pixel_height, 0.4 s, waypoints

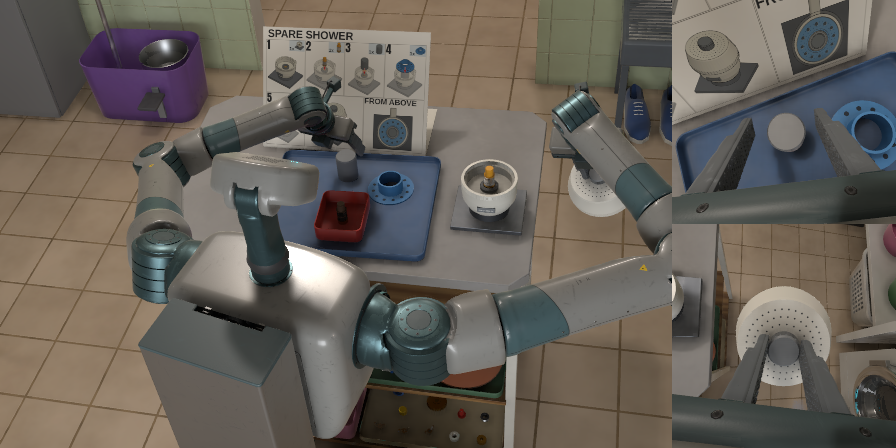R 384 1296 1420, 29 88 38, 92 -15 -35, 37. L -134 1441 1742, 23 85 48, 90 0 -43, 72. Base. Camera 1537, -8 70 71, 99 11 0

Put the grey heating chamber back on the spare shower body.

R597171241500500500490 L346160049 B500500500
